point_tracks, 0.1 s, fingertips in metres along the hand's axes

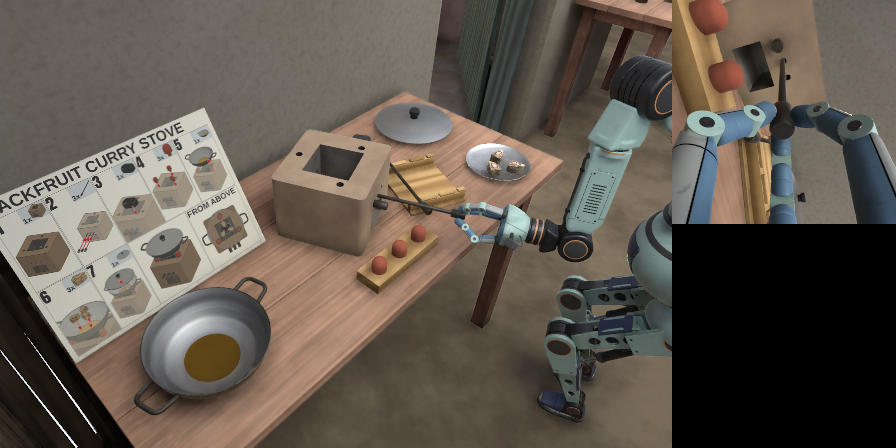R 297 -22 1190, -94 -24 24, 25 -97 1, 14, tips 0 -16 146, 10 9 145, -15 5 146. Base. Camera 899, 0 -74 -68
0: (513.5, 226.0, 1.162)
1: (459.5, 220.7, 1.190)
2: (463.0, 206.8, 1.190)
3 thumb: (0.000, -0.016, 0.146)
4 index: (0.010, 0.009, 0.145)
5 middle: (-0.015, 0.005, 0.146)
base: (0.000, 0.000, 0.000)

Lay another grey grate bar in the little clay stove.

0: (499.2, 220.8, 1.167)
1: (446.3, 214.3, 1.199)
2: (448.2, 206.1, 1.199)
3 thumb: (-0.001, 0.004, 0.135)
4 index: (-0.009, -0.010, 0.128)
5 middle: (0.013, -0.007, 0.127)
